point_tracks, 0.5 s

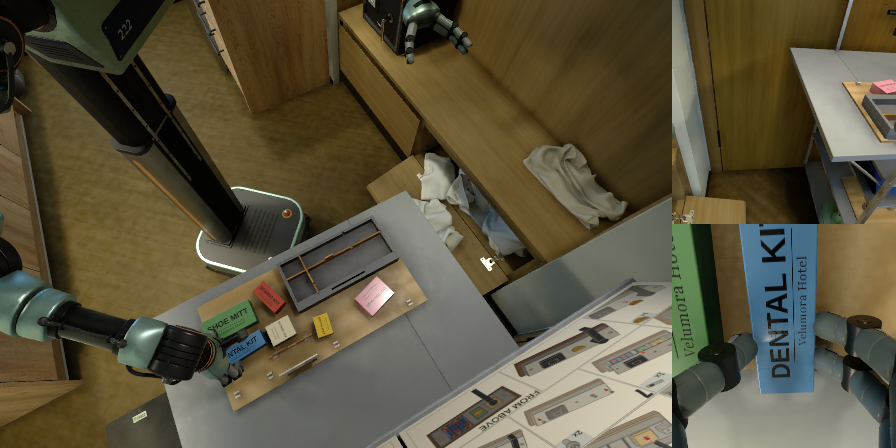R -241 297 740, 4 40 92, 54 77 -36, 30, tips 0 -24 145, 12 24 146, -12 24 147. L 246 -416 799, 32 93 -20, -94 29 -16, 126, tips 0 75 145, 12 -74 147, -12 -74 147. Base. Camera 830, -4 -40 -91
0: (206.1, 353.9, 0.630)
1: (222.5, 345.9, 0.749)
2: (232.0, 366.4, 0.731)
3: (0.000, -0.024, 0.145)
4: (0.012, 0.024, 0.146)
5: (-0.012, 0.024, 0.147)
10: (418.5, 10.7, 0.823)
11: (409.4, 57.0, 0.788)
12: (463.5, 44.3, 0.811)
13: (0.000, 0.075, 0.145)
14: (0.012, -0.074, 0.147)
15: (-0.012, -0.074, 0.147)
base: (0.000, 0.000, 0.000)

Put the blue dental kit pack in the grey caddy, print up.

0: (197.9, 352.3, 0.591)
1: (217.8, 347.3, 0.707)
2: (225.0, 362.4, 0.695)
3: (0.000, -0.010, 0.141)
4: (0.012, 0.013, 0.144)
5: (-0.012, 0.013, 0.144)
10: (418.4, 10.8, 0.823)
11: (409.4, 57.0, 0.788)
12: (463.5, 44.3, 0.811)
